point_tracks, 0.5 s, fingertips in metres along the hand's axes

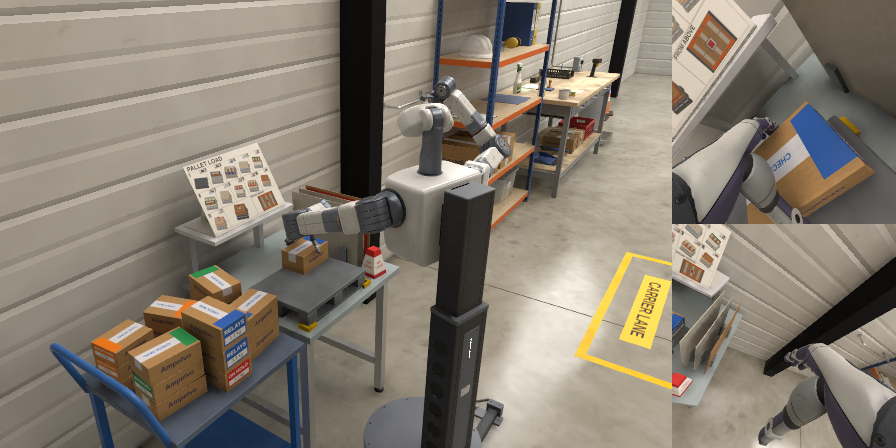R 352 -388 2305, 1 91 41, -63 -32 71, 96, tips 15 -12 123, 21 106 124, 4 106 125, -13 107 122, -28 104 102. L -132 103 2333, -5 95 31, 80 23 -56, 96, tips 15 26 115, 21 -119 117, 4 -120 118, -12 -120 113, -28 -116 93. Base. Camera 1202, -1 -91 -41
0: (420.7, 101.7, 2.255)
1: (429.5, 133.2, 2.264)
2: (409.0, 127.7, 2.346)
3 thumb: (0.015, -0.012, 0.123)
4 index: (0.021, 0.106, 0.124)
5 middle: (0.004, 0.106, 0.125)
6 ring: (-0.013, 0.107, 0.122)
7 little: (-0.028, 0.104, 0.102)
10: (304.9, 220.3, 2.295)
11: (314.6, 250.7, 2.300)
12: (293.5, 243.8, 2.365)
13 thumb: (0.015, 0.026, 0.115)
14 index: (0.021, -0.119, 0.117)
15 middle: (0.004, -0.120, 0.118)
16 ring: (-0.012, -0.120, 0.113)
17 little: (-0.028, -0.116, 0.093)
base: (0.000, 0.000, 0.000)

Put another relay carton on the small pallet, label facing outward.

10: (302.7, 212.5, 2.263)
11: (312.6, 243.3, 2.269)
12: (291.2, 236.6, 2.333)
13 thumb: (0.015, 0.028, 0.114)
14 index: (0.021, -0.122, 0.115)
15 middle: (0.004, -0.122, 0.116)
16 ring: (-0.012, -0.123, 0.111)
17 little: (-0.028, -0.119, 0.091)
